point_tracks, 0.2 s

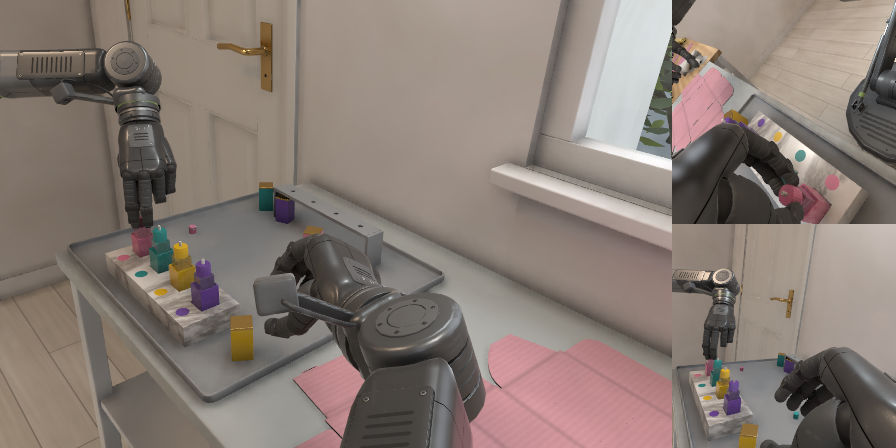R -55 75 551, -58 40 71, 12 -82 56, 36, tips 15 21 124, 21 72 125, 4 72 125, -12 73 122, -28 75 109. L -295 -12 840, -5 90 44, -35 -43 83, 12, tips 16 -33 124, 24 -60 125, 6 -60 125, -10 -43 56, -22 -42 51. Base. Camera 472, 5 -90 -44
0: (351.4, 256.0, 0.466)
1: (273.8, 325.1, 0.536)
2: (284.1, 274.0, 0.567)
3: (0.015, 0.021, 0.124)
4: (0.021, 0.072, 0.125)
5: (0.004, 0.072, 0.125)
6: (-0.012, 0.073, 0.122)
7: (-0.028, 0.075, 0.109)
10: (131.0, 138.7, 0.787)
11: (139.3, 210.9, 0.853)
12: (140.6, 219.7, 0.827)
13: (0.016, -0.033, 0.124)
14: (0.024, -0.060, 0.125)
15: (0.006, -0.060, 0.125)
16: (-0.010, -0.043, 0.056)
17: (-0.022, -0.042, 0.051)
base: (0.000, 0.000, 0.000)

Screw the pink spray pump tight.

0: (351.3, 256.1, 0.465)
1: (273.6, 325.2, 0.535)
2: (283.9, 273.9, 0.567)
3: (0.015, 0.021, 0.125)
4: (0.021, 0.072, 0.126)
7: (-0.027, 0.075, 0.109)
10: (131.0, 138.9, 0.787)
11: (140.0, 210.6, 0.854)
12: (139.3, 220.0, 0.826)
13: (0.016, -0.032, 0.124)
14: (0.024, -0.061, 0.125)
15: (0.006, -0.061, 0.125)
16: (-0.010, -0.042, 0.056)
17: (-0.021, -0.041, 0.051)
